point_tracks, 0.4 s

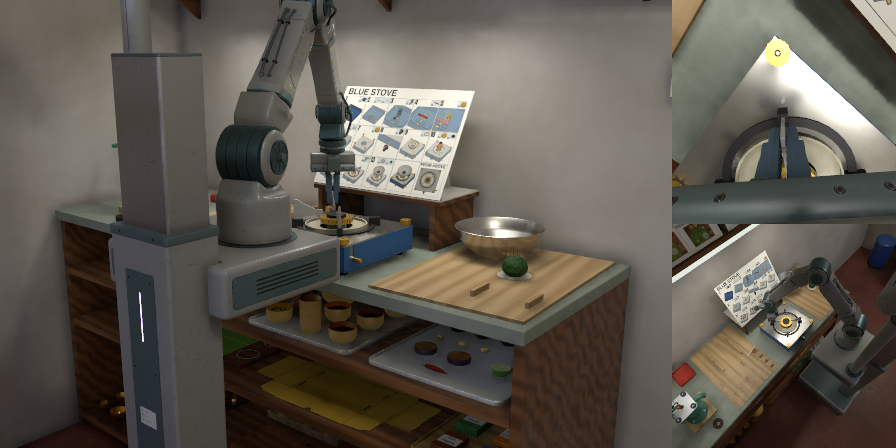R -8 -65 1915, 1 97 23, 100 -3 9, 5. Base. Camera 508, 0 -97 -23
0: (331.5, 151.1, 1.887)
1: (327.0, 197.7, 1.914)
2: (336.6, 197.4, 1.916)
base: (0.000, 0.000, 0.000)

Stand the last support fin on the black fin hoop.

0: (331.7, 150.0, 1.886)
1: (325.0, 196.7, 1.912)
2: (338.9, 196.4, 1.915)
